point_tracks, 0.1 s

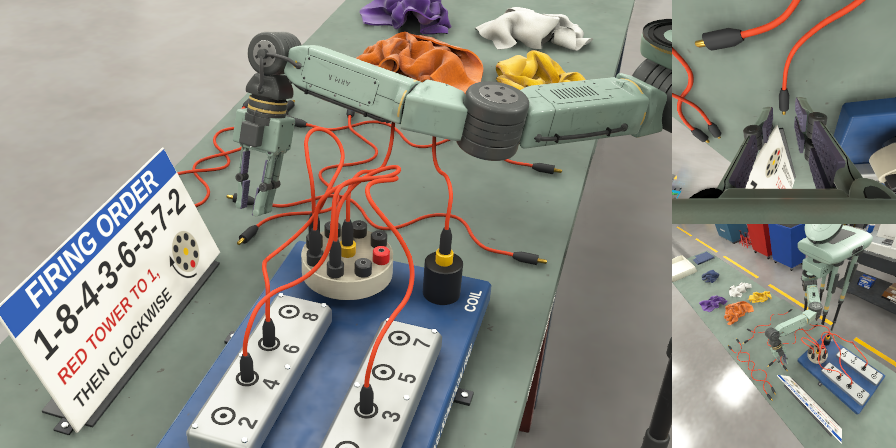R -138 -39 1548, -17 94 28, 88 28 -40, 28. Base. Camera 911, 0 -82 -57
0: (262.8, 129.2, 1.515)
1: (239.9, 195.6, 1.558)
2: (264.2, 203.3, 1.539)
base: (0.000, 0.000, 0.000)

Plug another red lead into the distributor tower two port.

0: (263.0, 131.5, 1.516)
1: (240.1, 197.7, 1.560)
2: (264.6, 205.5, 1.541)
